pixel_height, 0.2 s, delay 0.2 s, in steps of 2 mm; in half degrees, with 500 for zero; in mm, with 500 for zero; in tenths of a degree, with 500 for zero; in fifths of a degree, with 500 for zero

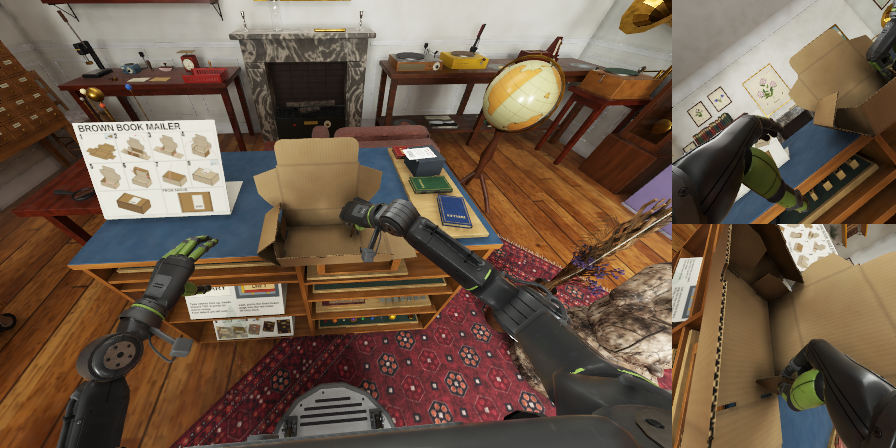R 53 505 465, 8 89 45, -85 -17 49, 0, tips 12 42 121, 16 52 126, 6 45 63, -10 43 56, -22 42 51. L -308 466 298, 12 69 72, -14 73 -67, 96, tips 16 12 123, 21 -105 124, 4 -106 125, -13 -107 122, -28 -104 103. Base. Head -4 47. Camera 1392, 0 73 68, 100 0 0

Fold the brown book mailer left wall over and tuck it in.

R352225442499500499500t510534479i509461475m500500500r500500500l501499501 L228291426512479498500t500500500i500501500m500501500r500501500l500500500 B500500500
